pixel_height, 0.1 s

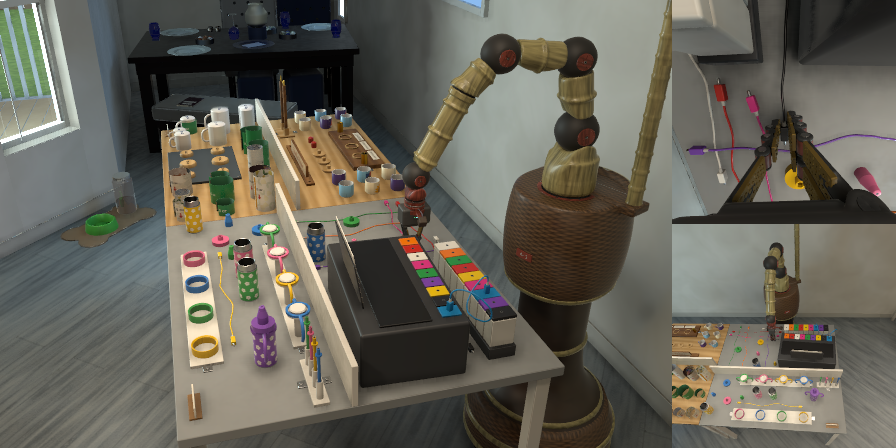R 225 1068 1814, -1 100 4, -97 0 -24, 11. Base. Camera 1102, -1 47 89, 100 1 0

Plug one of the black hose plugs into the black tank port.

R412243076500498500489 B500500500
